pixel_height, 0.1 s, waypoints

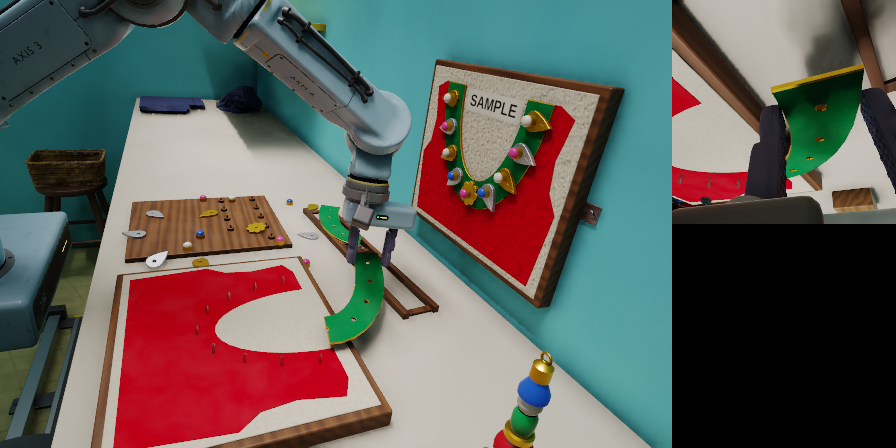R 56 311 581, -6 99 -14, 99 8 12, 43. Base. Camera 385, 3 41 91, 100 -8 0

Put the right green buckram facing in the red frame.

R341261075498539502490 B500500500
